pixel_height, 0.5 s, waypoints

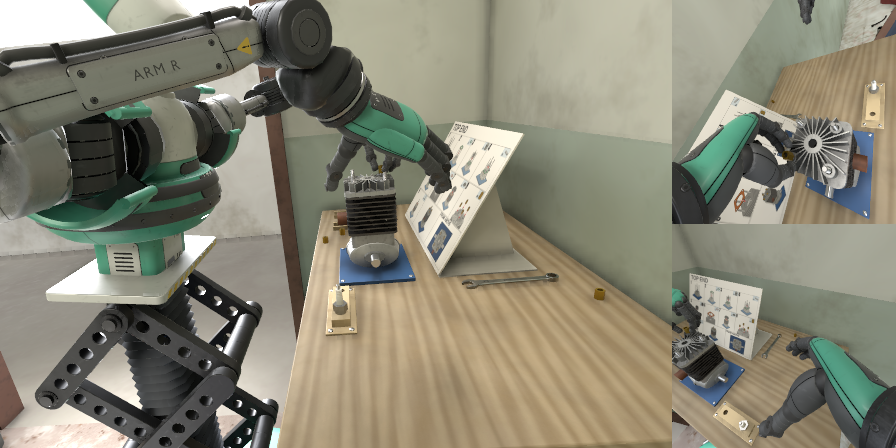R 50 96 474, -8 82 57, 99 0 14, 96, tips 15 -17 120, 21 111 121, 4 111 122, -13 112 119, -28 109 99. L 84 136 806, 0 100 1, -68 -1 74, 20, tips 15 -29 124, 24 -64 125, 6 -64 125, -10 -40 66, -21 -39 59. Base. Camera 347, -3 30 95, 100 9 0

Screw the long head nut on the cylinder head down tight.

R382177251500500500499t500500500i500501499m500499501l500500501 L381164212500379500491t500495500i500504500m500505500r500500500l501500499 B500500500
